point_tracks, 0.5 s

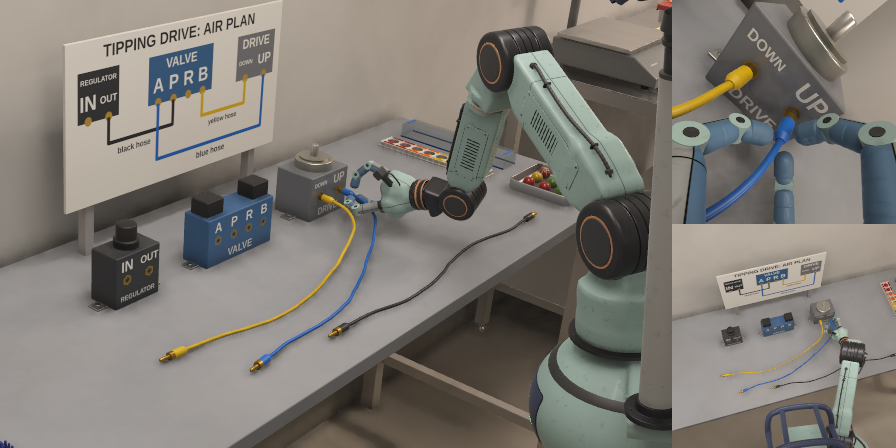R 32 -60 2266, -83 -2 56, 47 -56 68, 22, tips 0 -19 133, 16 9 133, -16 9 132. Base. Camera 1769, 9 -91 -41
0: (402.3, 193.7, 2.199)
1: (346.2, 198.7, 2.252)
2: (355.8, 187.6, 2.280)
3: (0.000, -0.019, 0.133)
4: (0.016, 0.009, 0.133)
5: (-0.016, 0.009, 0.132)
base: (0.000, 0.000, 0.000)

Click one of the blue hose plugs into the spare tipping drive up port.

0: (401.0, 193.4, 2.199)
1: (346.8, 196.3, 2.257)
2: (352.7, 189.5, 2.274)
3: (0.000, -0.010, 0.133)
4: (0.008, 0.005, 0.133)
5: (-0.009, 0.006, 0.132)
